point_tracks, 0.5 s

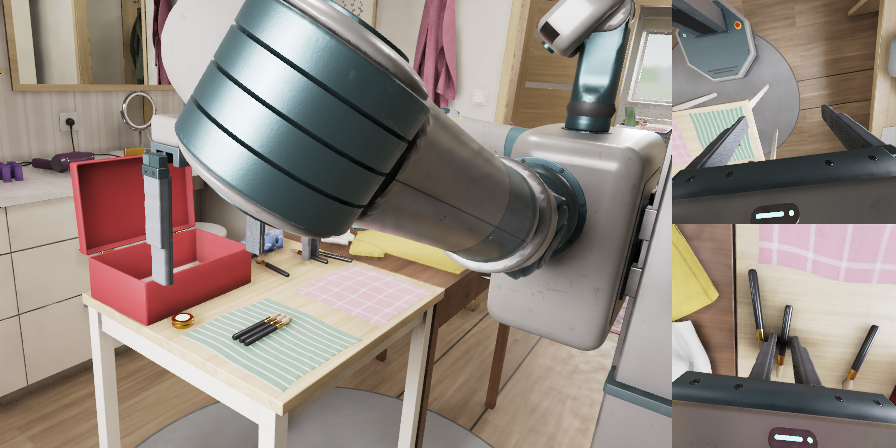R -71 84 1468, -7 95 30, -61 20 -76, 26. L -146 39 621, -7 95 30, -60 20 -78, 128. Base. Camera 534, 7 -95 -30
0: (311.7, 211.9, 1.432)
1: (314.8, 251.0, 1.485)
2: (304.1, 255.0, 1.450)
10: (212.6, 155.3, 0.586)
11: (158.5, 272.4, 0.564)
12: (256.8, 241.6, 0.679)
base: (0.000, 0.000, 0.000)

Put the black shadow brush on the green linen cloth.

0: (311.6, 212.2, 1.432)
1: (311.7, 252.4, 1.475)
2: (307.0, 254.2, 1.460)
10: (212.7, 155.4, 0.586)
11: (158.5, 272.4, 0.564)
12: (256.8, 241.6, 0.679)
